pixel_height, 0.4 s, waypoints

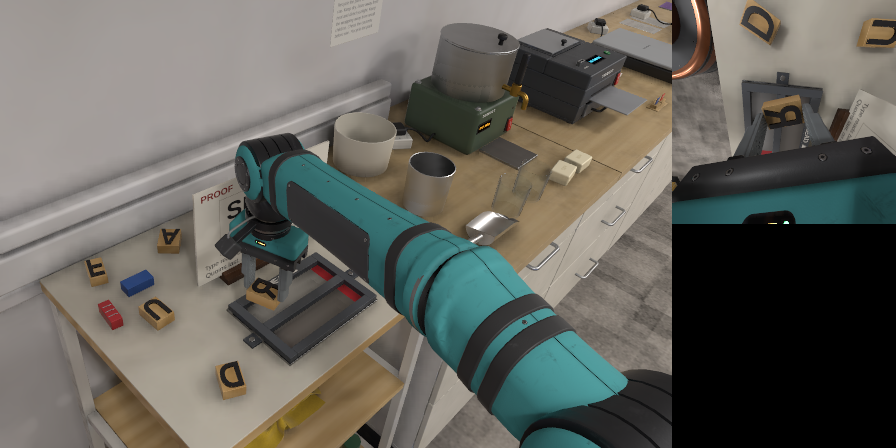R -41 653 666, 0 100 0, -91 0 41, 50. Camera 759, 7 61 79, 99 -11 0

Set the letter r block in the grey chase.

R262294048500537500490
